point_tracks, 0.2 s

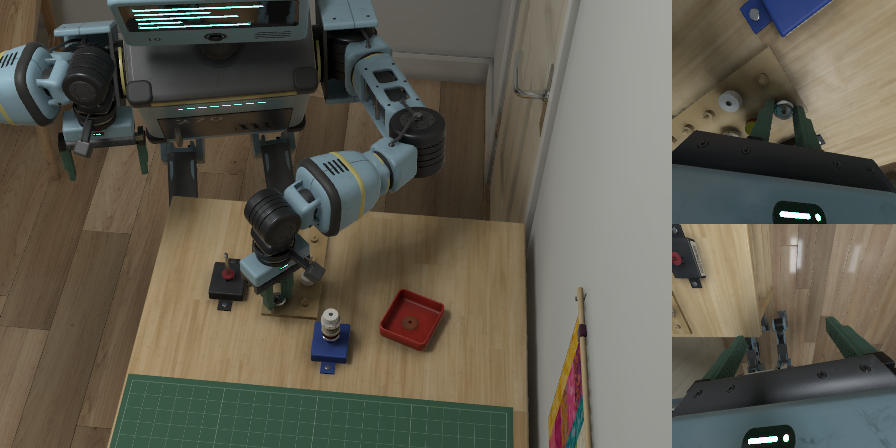R -387 -94 1905, -1 65 76, -99 9 -9, 110. L -100 124 1920, 0 65 76, -77 48 -41, 28. Base. Camera 1560, 1 -65 -76
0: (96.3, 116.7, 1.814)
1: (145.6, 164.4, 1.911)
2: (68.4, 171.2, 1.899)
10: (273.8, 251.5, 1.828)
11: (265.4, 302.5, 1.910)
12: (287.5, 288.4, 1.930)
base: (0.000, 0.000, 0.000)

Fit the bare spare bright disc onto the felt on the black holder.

10: (273.2, 244.9, 1.816)
11: (271.1, 292.5, 1.903)
12: (280.7, 286.5, 1.911)
